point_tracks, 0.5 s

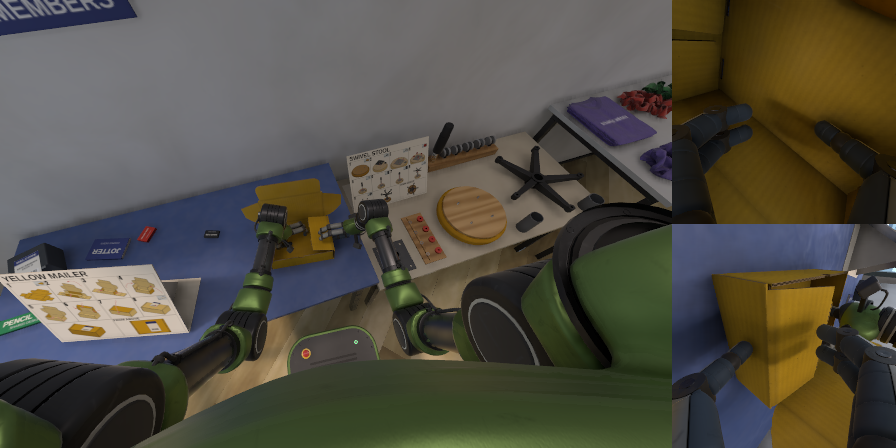R -27 47 908, -81 33 49, -56 -18 -81, 64, tips 0 -41 146, 12 40 147, -12 40 147. L -156 56 968, 40 16 90, -75 63 22, 59, tips 0 39 138, 12 -38 139, -12 -38 139. Base. Camera 903, 0 -49 -87
0: (354.9, 225.1, 0.849)
1: (334.2, 236.9, 0.942)
2: (321.1, 233.8, 0.874)
3: (0.000, -0.041, 0.146)
4: (0.012, 0.040, 0.147)
5: (-0.012, 0.040, 0.147)
10: (277.8, 233.2, 0.860)
11: (289.3, 243.0, 0.977)
12: (303.2, 230.8, 0.959)
13: (0.000, 0.039, 0.138)
14: (0.012, -0.038, 0.139)
15: (-0.012, -0.038, 0.139)
base: (0.000, 0.000, 0.000)

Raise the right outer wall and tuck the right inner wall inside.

0: (353.1, 226.7, 0.852)
1: (332.6, 238.0, 0.945)
2: (319.8, 235.2, 0.879)
3: (0.000, -0.039, 0.146)
4: (0.012, 0.039, 0.146)
5: (-0.012, 0.039, 0.146)
10: (277.7, 234.2, 0.864)
11: (288.3, 244.6, 0.982)
12: (304.2, 230.7, 0.962)
13: (0.000, 0.051, 0.139)
